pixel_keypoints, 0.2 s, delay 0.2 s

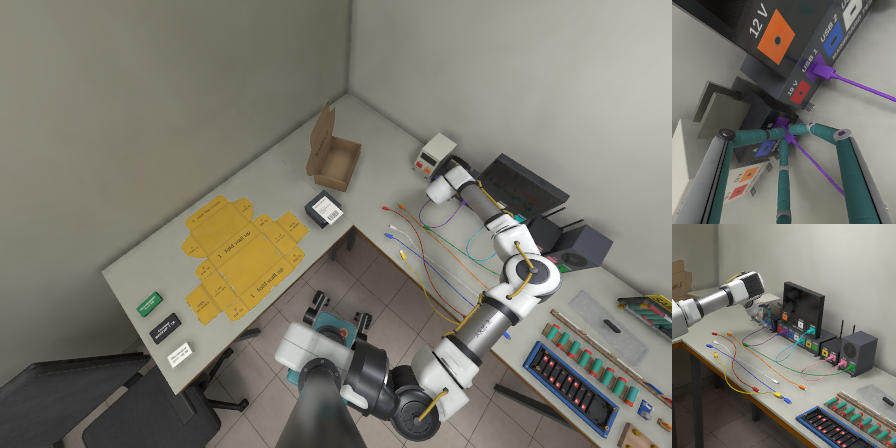R 496 -169 1018, 48 -19 85, -50 74 45, 8, tips 0 -4 195, 11 8 198, -12 7 199. Base. Camera 929, 0 -37 -93

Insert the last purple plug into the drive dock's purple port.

R607443503610439505608443500t500499500i486491495m515492495 B500500500
